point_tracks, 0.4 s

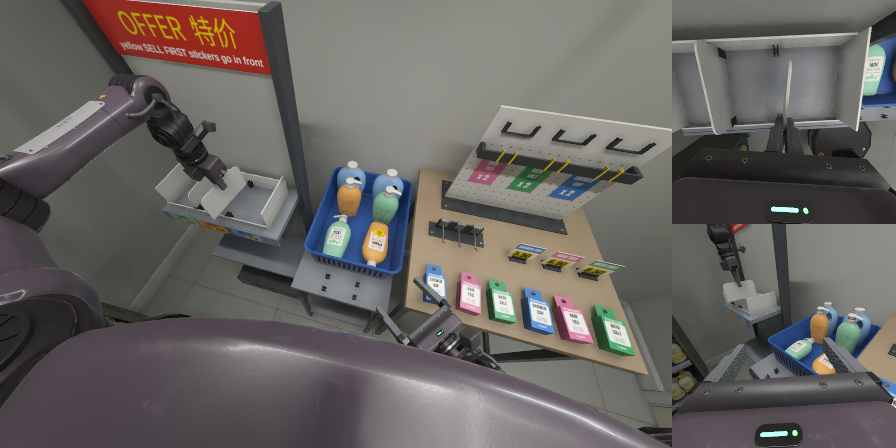R 152 171 528, -55 -59 59, 83 -47 31, 110. L -352 -119 684, 6 45 89, 92 33 -23, 3. Base. Camera 868, 0 -55 -84
0: (441.6, 341.3, 0.457)
1: (378.0, 311.6, 0.508)
2: (419.0, 280.4, 0.548)
10: (195.5, 156.2, 0.577)
11: (222.9, 185.2, 0.681)
12: (216.8, 183.1, 0.687)
base: (0.000, 0.000, 0.000)

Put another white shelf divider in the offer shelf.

0: (441.7, 341.2, 0.457)
1: (378.1, 311.5, 0.508)
2: (419.1, 280.3, 0.548)
10: (203.6, 152.1, 0.611)
11: (227.7, 179.7, 0.717)
12: (222.1, 178.5, 0.720)
